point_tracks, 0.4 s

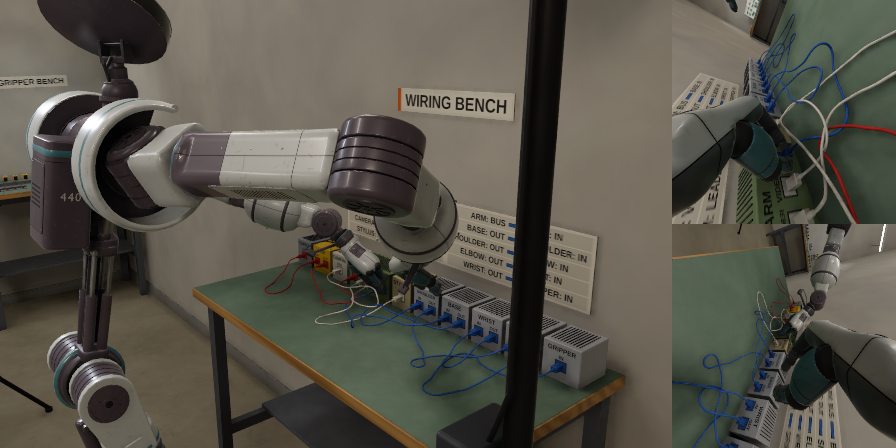R 214 147 1441, 57 56 60, -59 -22 77, 15, tips 21 33 153, 23 83 155, 9 54 92. L 127 193 1867, 44 73 52, -60 -19 78, 2, tips 22 -41 153, 25 -72 154, 9 -55 79. Base. Camera 739, -2 -96 -27
0: (400.7, 258.8, 1.369)
1: (432.0, 288.2, 1.427)
2: (421.4, 283.7, 1.454)
3: (0.021, 0.033, 0.153)
4: (0.023, 0.083, 0.155)
5: (0.009, 0.054, 0.092)
10: (360.2, 258.9, 1.805)
11: (374.5, 285.9, 1.875)
12: (379.2, 287.8, 1.858)
13: (0.022, -0.041, 0.153)
14: (0.025, -0.072, 0.154)
15: (0.009, -0.055, 0.079)
base: (0.000, 0.000, 0.000)

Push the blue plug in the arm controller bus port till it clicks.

0: (400.7, 258.9, 1.369)
1: (431.8, 288.3, 1.427)
2: (421.4, 283.8, 1.454)
3: (0.022, 0.034, 0.153)
5: (0.008, 0.055, 0.093)
10: (361.1, 258.3, 1.806)
11: (375.5, 285.4, 1.876)
12: (379.8, 287.1, 1.860)
13: (0.026, -0.071, 0.141)
14: (0.030, -0.044, 0.142)
15: (0.009, -0.056, 0.079)
